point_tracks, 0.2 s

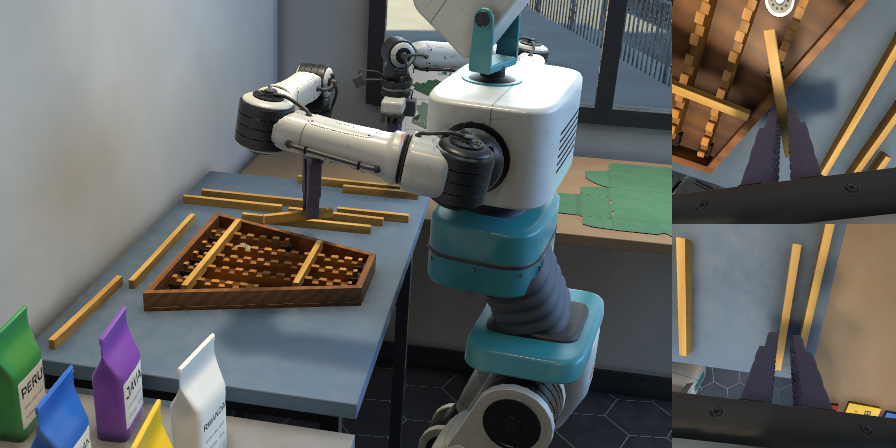R 127 -131 2108, -3 92 38, 20 -37 91, 16. L -49 -27 1822, -3 92 40, -34 -38 86, 10. Base. Camera 1617, 2 -92 -39
0: (394.0, 113.7, 2.062)
1: (390.2, 167.6, 2.092)
2: (392.4, 162.6, 2.124)
10: (311.3, 150.9, 1.775)
11: (307.5, 206.3, 1.835)
12: (312.4, 212.0, 1.810)
base: (0.000, 0.000, 0.000)

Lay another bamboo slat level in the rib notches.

0: (394.0, 113.6, 2.062)
1: (390.1, 167.6, 2.092)
2: (392.4, 162.6, 2.124)
10: (322.1, 157.0, 1.746)
11: (317.6, 214.7, 1.799)
12: (323.7, 218.1, 1.785)
